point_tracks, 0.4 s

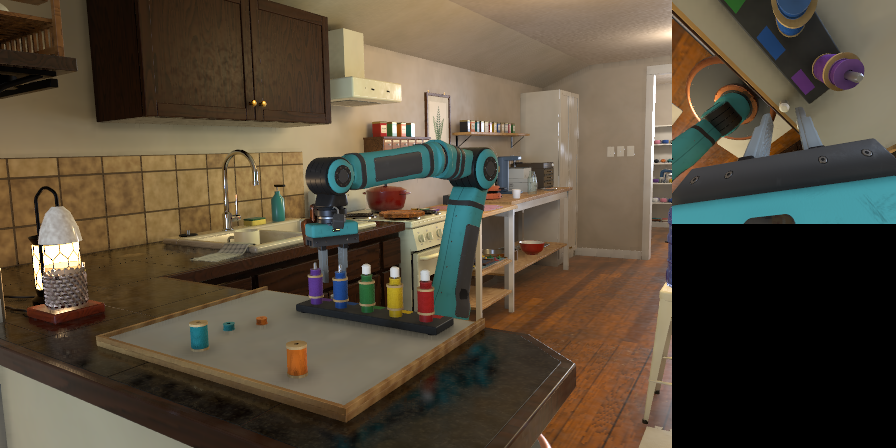R -5 117 1263, 4 99 11, -91 9 -40, 33. Camera 337, -4 -99 -12
0: (330.6, 221.8, 1.249)
1: (343.5, 273.5, 1.274)
2: (322.2, 276.3, 1.252)

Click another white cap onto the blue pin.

0: (331.0, 227.9, 1.253)
1: (343.7, 279.3, 1.277)
2: (322.2, 282.1, 1.256)
